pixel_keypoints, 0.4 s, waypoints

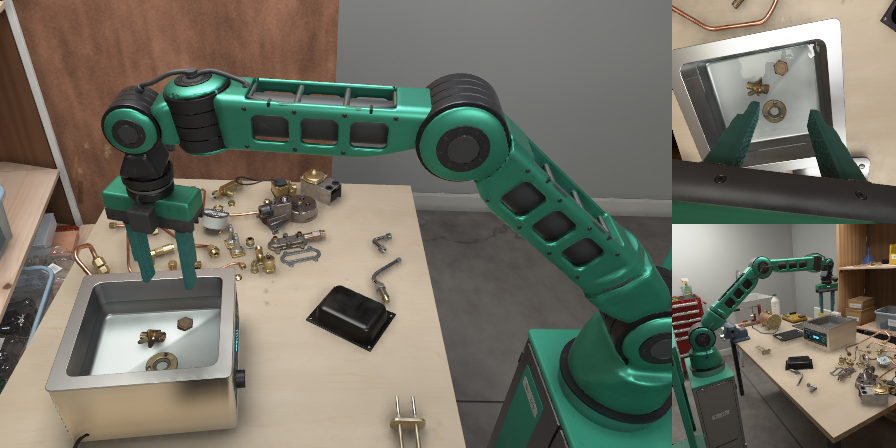R -265 83 850, -4 79 62, 98 15 -13, 60. Camera 830, 4 -79 -62

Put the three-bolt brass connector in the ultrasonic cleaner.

R338479490326565491373577491
